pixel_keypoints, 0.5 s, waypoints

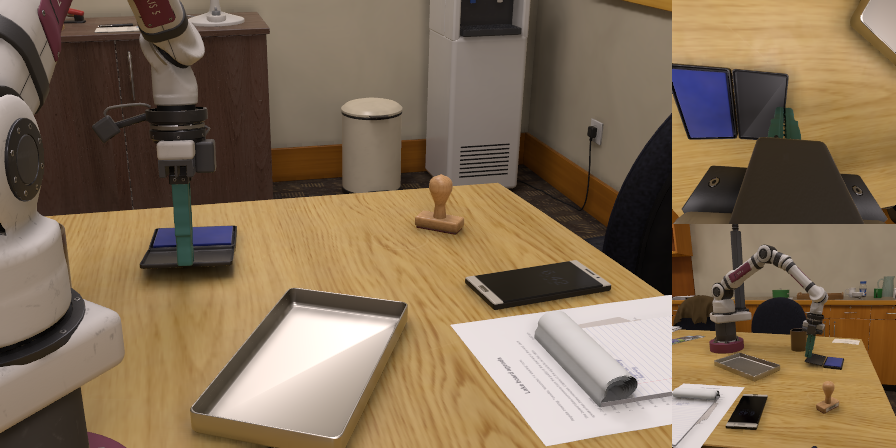R -179 36 982, 2 98 21, 8 21 -97, 2. Camera 428, -1 -93 -37

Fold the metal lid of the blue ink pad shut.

R350394477355550457355553461
